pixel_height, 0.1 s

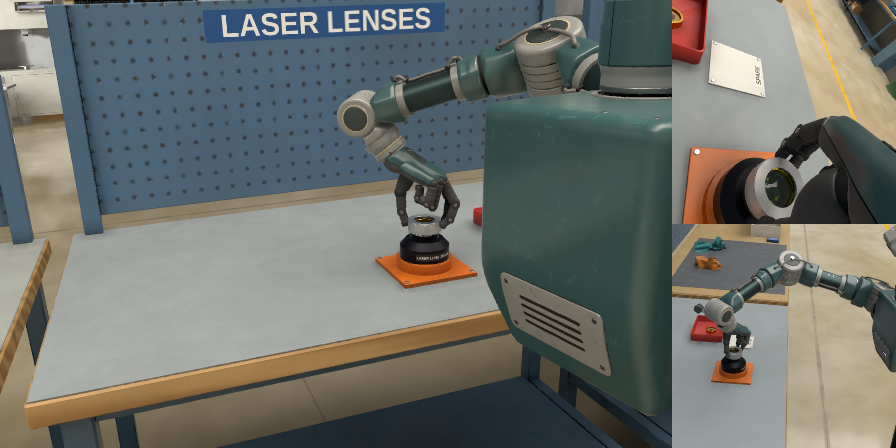R 147 336 1041, 2 100 0, 98 -2 -22, 53, tips 14 12 124, 24 80 125, 6 80 125, -10 42 56, -22 42 51. Base. Camera 432, -1 31 95, 100 4 0

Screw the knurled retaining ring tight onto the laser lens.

R424218096500501500502t501499500i500502500m500502500r500500500l501499500 B500500500
